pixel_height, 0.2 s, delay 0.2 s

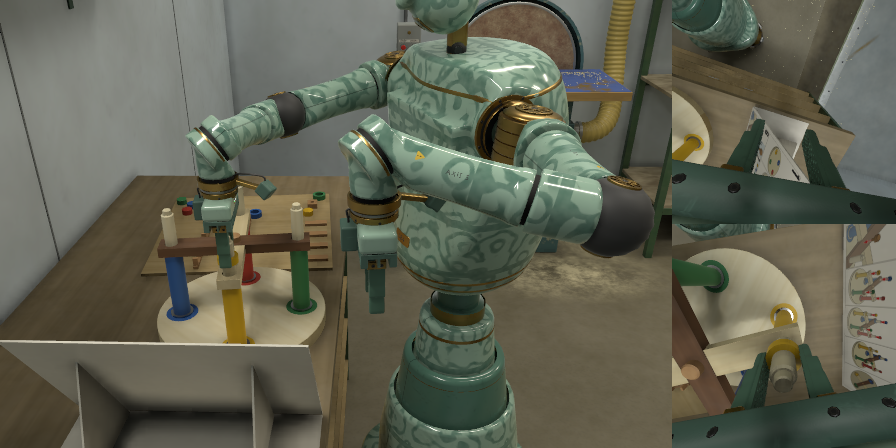R -206 540 961, 0 100 0, 4 0 -100, 34. L 44 475 727, 1 100 -1, 5 -1 -100, 44. Base. Camera 769, -1 45 89, 100 2 0

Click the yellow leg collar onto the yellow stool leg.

R227267203500500500466 L374293294500500500501 B500500500
